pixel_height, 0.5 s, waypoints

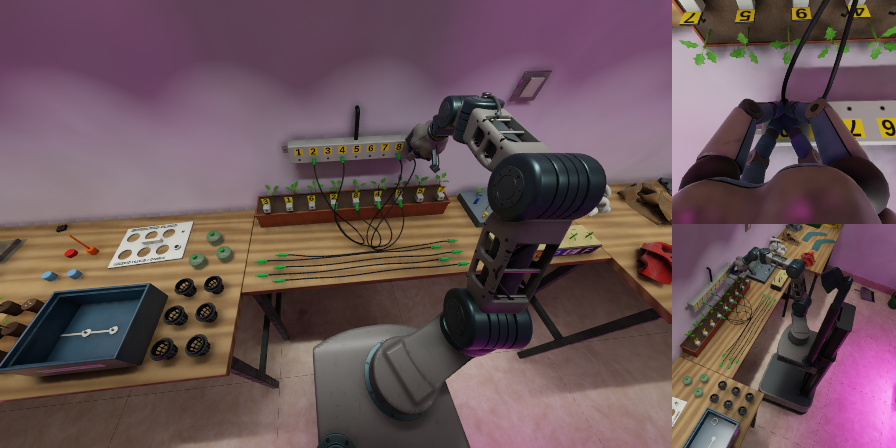R 273 435 697, -5 78 62, -74 -45 50, 0, tips 0 -13 160, 13 0 160, 0 6 157, -9 0 158. Base. Head -8 50. Camera 726, 0 76 64, 100 0 0

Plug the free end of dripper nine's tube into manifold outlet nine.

R413151288500500500524t500489498i511500497m500517500r485500499 B500500500
